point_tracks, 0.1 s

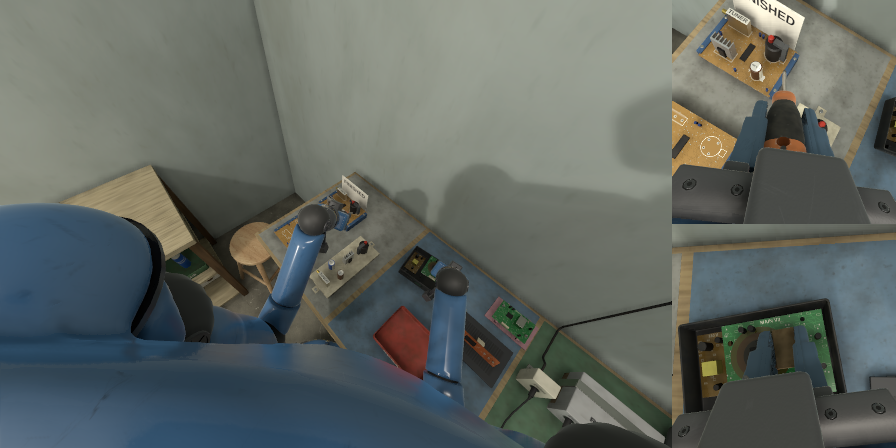R 391 166 789, 40 5 91, 76 54 -37, 21. L 19 -29 740, 32 -9 94, 89 38 -26, 33. Base. Camera 1622, 0 -56 -83
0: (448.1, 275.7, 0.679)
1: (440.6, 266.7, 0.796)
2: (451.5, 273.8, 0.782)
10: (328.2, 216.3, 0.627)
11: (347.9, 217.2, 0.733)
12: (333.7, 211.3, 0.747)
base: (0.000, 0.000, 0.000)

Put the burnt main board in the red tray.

0: (448.2, 282.1, 0.659)
1: (439.9, 271.9, 0.776)
2: (449.7, 277.8, 0.764)
10: (328.2, 216.4, 0.627)
11: (346.6, 216.6, 0.734)
12: (334.9, 211.8, 0.746)
